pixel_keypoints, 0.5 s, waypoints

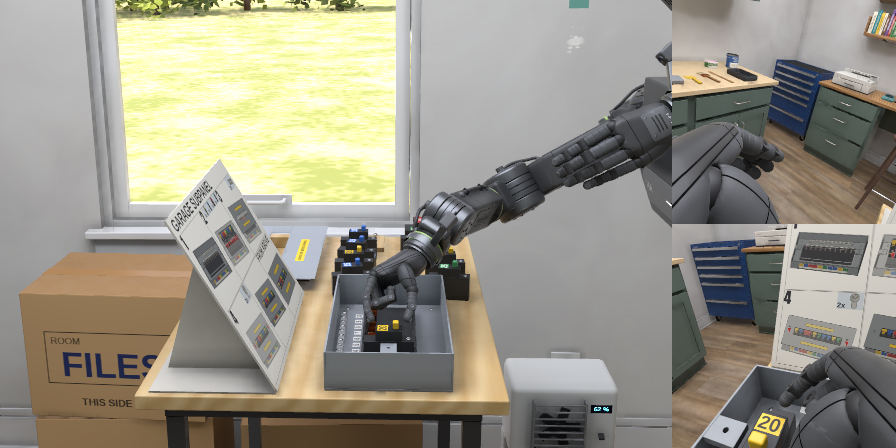R 82 140 1428, -2 88 -47, -100 0 3, 27, tips 15 13 105, 13 68 105, 6 38 53, -8 36 47, -19 35 43. L 293 -78 1132, -67 45 60, 59 -17 79, 81, tips 13 10 103, 18 -89 104, 3 -89 105, -11 -90 102, -24 -88 86. Base. Camera 619, -1 -96 -27

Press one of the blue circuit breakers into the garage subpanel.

R543476585560569585528569585t498495500i499503500m500499509r500498509l500498506 L826325500 B500500500
